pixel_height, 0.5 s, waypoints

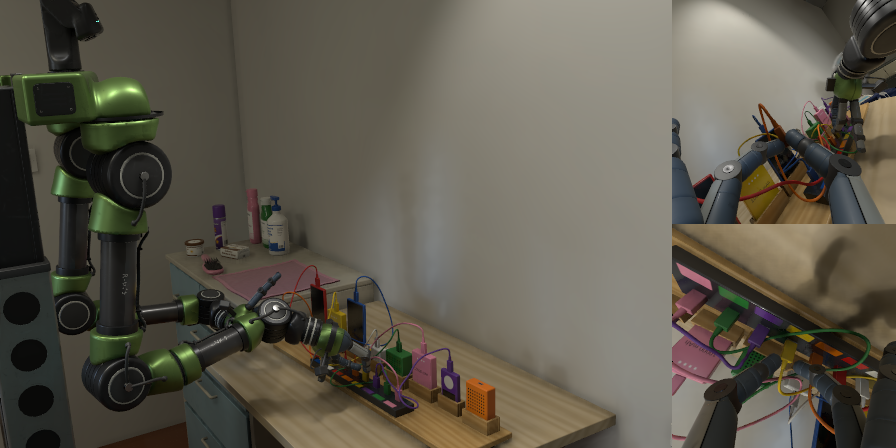R 20 677 1493, 56 74 37, -80 37 46, 54, tips 0 -11 146, 12 102 130, -12 17 149. L -166 595 1655, 89 -30 -34, -9 61 -78, 48, tips 0 10 146, 12 -103 128, -12 -6 144. Base. Camera 748, -1 23 97, 100 5 0

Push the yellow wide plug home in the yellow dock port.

R361372077500500500496i500502497m500494498 L279312153500500501485t500490497i500500500m500519489 B500500500
